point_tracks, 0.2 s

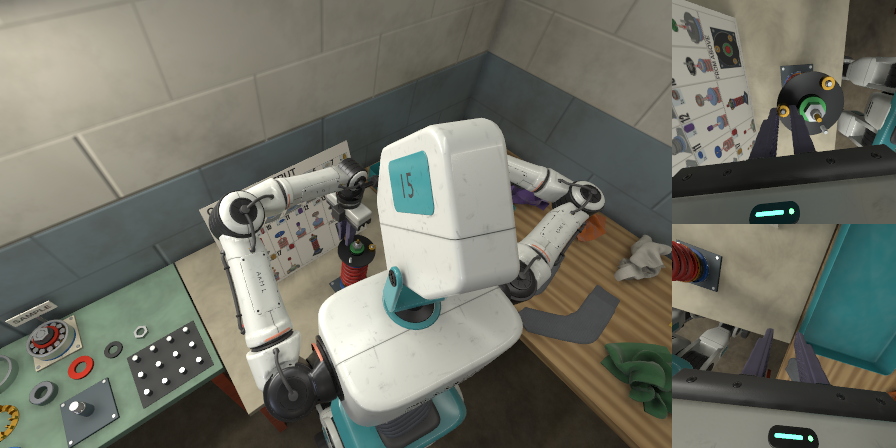R 318 -33 1074, -2 61 80, 70 -56 44, 36. L 29 41 1012, -2 61 79, 64 62 -46, 18. Base. Camera 1856, 2 -61 -80
0: (447.1, 186.0, 0.978)
1: (431.4, 217.4, 1.061)
2: (441.5, 207.7, 1.086)
10: (347.1, 210.9, 0.917)
11: (349.3, 241.0, 1.004)
12: (340.8, 232.7, 1.021)
base: (0.000, 0.000, 0.000)

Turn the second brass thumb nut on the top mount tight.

0: (447.1, 185.9, 0.978)
1: (431.4, 217.4, 1.061)
2: (441.5, 207.7, 1.086)
10: (346.7, 210.2, 0.919)
11: (346.3, 240.0, 1.005)
12: (343.5, 232.2, 1.022)
